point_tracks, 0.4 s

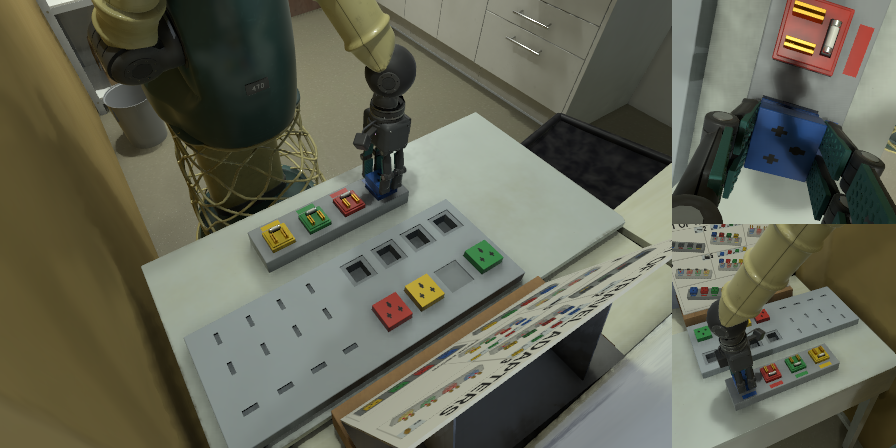R 96 -102 893, 2 68 73, -51 -62 59, 50. Camera 705, -4 -63 -77
0: (384.8, 125.6, 0.805)
1: (390.7, 183.7, 0.873)
2: (371.4, 165.2, 0.914)

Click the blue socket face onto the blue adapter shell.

0: (384.4, 128.2, 0.805)
1: (388.8, 184.7, 0.875)
2: (372.4, 168.8, 0.910)
